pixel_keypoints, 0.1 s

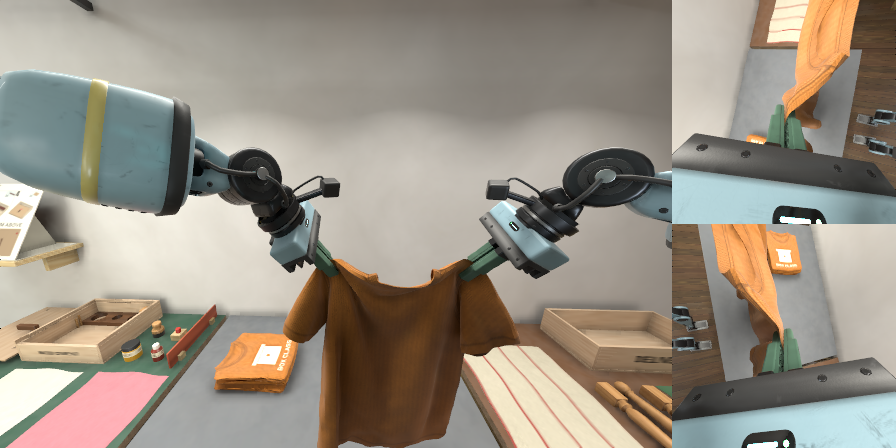R 232 84 397, -49 67 56, 4 -63 78, 3. L -9 79 408, 53 67 52, -3 63 -78, 3. Base. Head 3 14. Camera 674, 0 -97 -24

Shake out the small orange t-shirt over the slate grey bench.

R695503500631575505627564495 L453497500494569505494558495 B500500500 E500501
